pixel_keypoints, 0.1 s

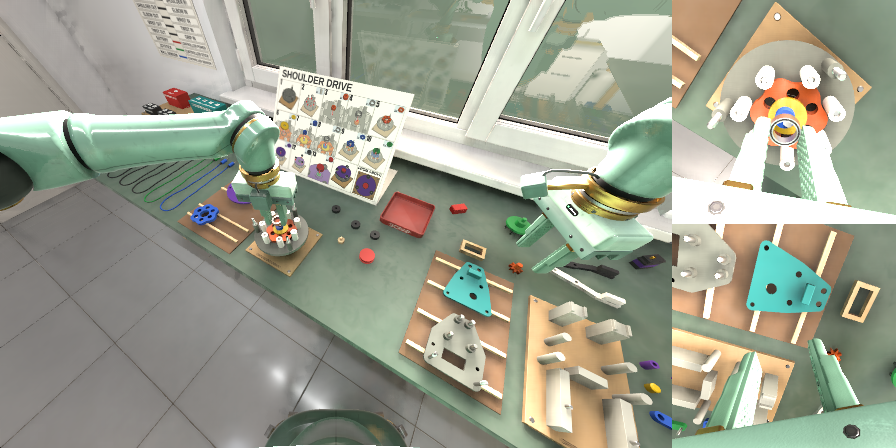R 333 50 375, 0 64 77, 0 -77 64, 40. L -137 -12 514, -1 63 78, 100 8 -6, 24. Base. Head 0 51. Camera 495, 0 -63 -78

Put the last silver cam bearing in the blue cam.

R761467498707567499687521499 L427433504444493505435492502
